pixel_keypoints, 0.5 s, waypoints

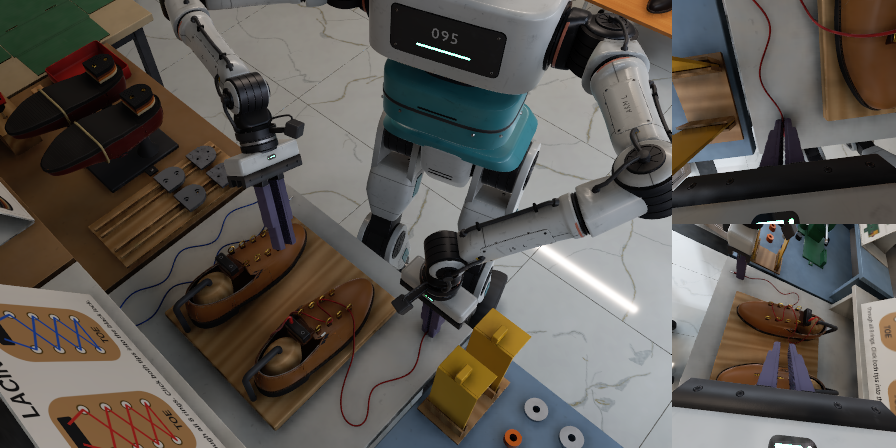R -93 28 1073, 20 93 31, -67 36 -65, 15. L 179 194 1145, 4 57 82, -72 -55 42, 4. Base. Camera 1071, -4 -57 -82

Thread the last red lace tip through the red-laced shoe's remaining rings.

R431427503455519502440530502 L593571459582616462590625464 B500500500
